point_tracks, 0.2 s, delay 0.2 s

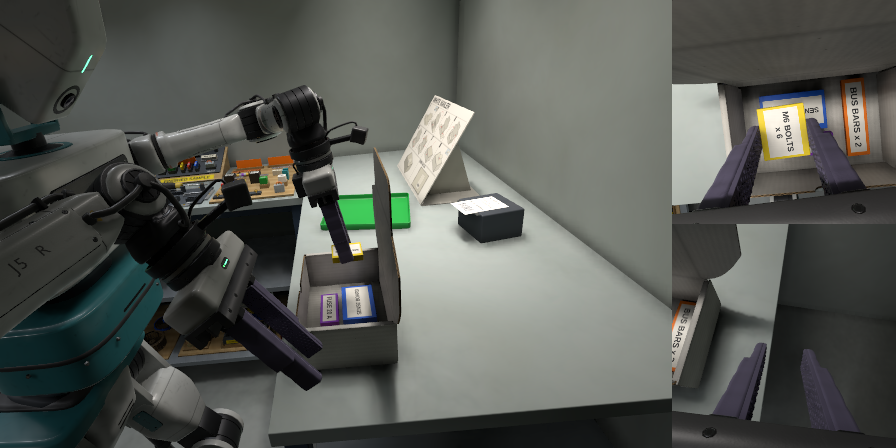R -32 158 448, 65 69 33, 2 41 -91, 39. L 16 44 711, 30 86 42, 5 42 -91, 49. Base. Camera 467, -10 -90 -42
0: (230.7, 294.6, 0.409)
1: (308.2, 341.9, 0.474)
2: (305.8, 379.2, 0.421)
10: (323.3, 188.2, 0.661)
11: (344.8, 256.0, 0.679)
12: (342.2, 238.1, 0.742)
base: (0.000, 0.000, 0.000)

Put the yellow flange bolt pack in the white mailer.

0: (230.5, 294.3, 0.409)
1: (307.9, 341.5, 0.475)
2: (305.6, 378.7, 0.421)
10: (324.0, 190.1, 0.651)
11: (345.4, 258.4, 0.671)
12: (343.8, 241.6, 0.729)
